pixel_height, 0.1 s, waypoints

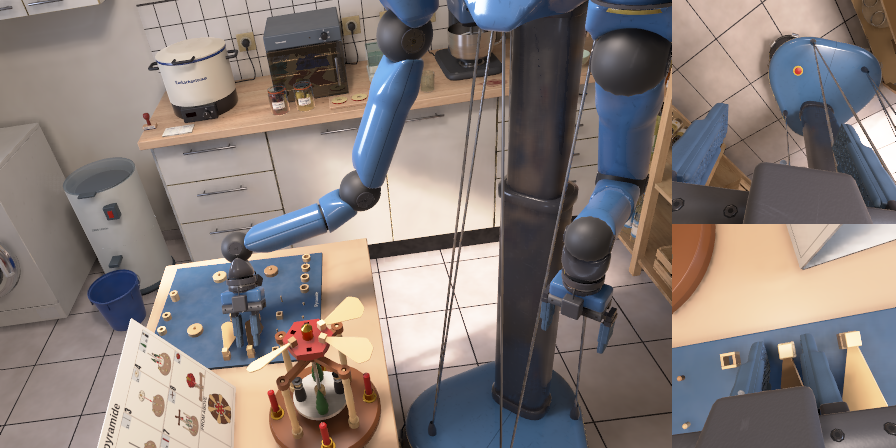R -343 955 925, 0 84 -55, -100 0 1, 30. L 339 833 746, 0 100 0, -76 0 65, 94. Base. Camera 1008, -8 57 82, 99 14 0

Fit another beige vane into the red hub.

R248345042500500500500 L573332175 B500500500
